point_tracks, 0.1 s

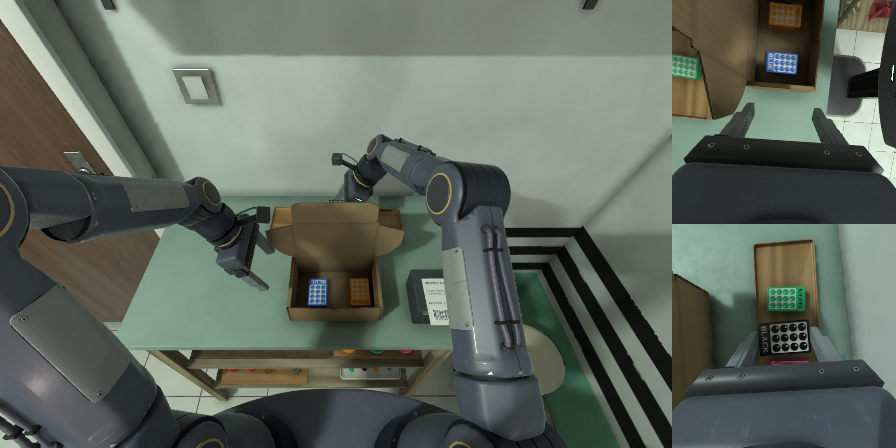R 5 -46 872, -50 55 67, 2 -77 64, 74. L -155 95 673, 38 59 71, 0 77 -64, 84. Base. Head 0 50. Camera 725, 0 -64 -77
0: (360.0, 179.7, 0.791)
1: (336.6, 219.2, 0.842)
2: (337.0, 195.1, 0.902)
10: (230.5, 235.4, 0.587)
11: (260.7, 287.5, 0.639)
12: (267.8, 246.9, 0.706)
base: (0.000, 0.000, 0.000)
head: (0.001, 0.873)

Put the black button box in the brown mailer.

0: (374.6, 173.2, 0.766)
1: (349.5, 214.2, 0.817)
2: (349.0, 190.2, 0.875)
10: (230.3, 235.4, 0.587)
11: (260.5, 287.5, 0.639)
12: (267.7, 246.9, 0.706)
